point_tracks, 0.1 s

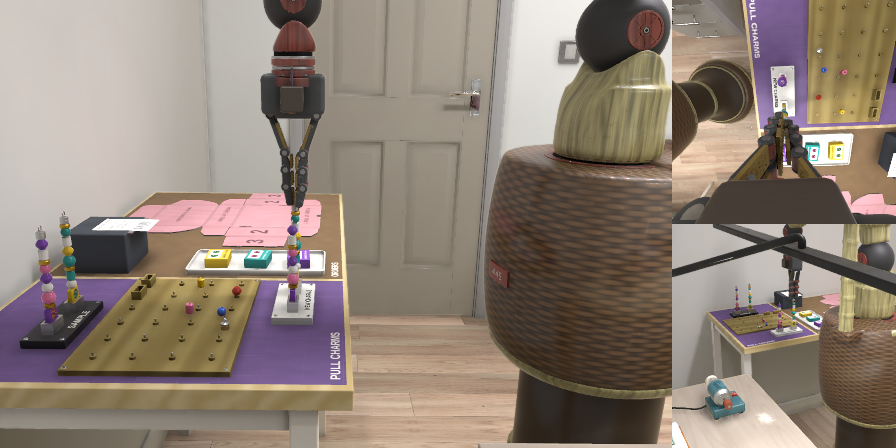R -63 -47 904, -1 96 28, -100 -1 -1, 0. Base. Camera 368, 1 -96 -27
0: (293.0, 113.7, 0.870)
1: (300.5, 192.5, 0.904)
2: (287.3, 192.4, 0.904)
base: (0.000, 0.000, 0.000)

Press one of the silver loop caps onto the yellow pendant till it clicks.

0: (293.0, 114.1, 0.870)
1: (305.3, 193.0, 0.904)
2: (282.5, 192.8, 0.903)
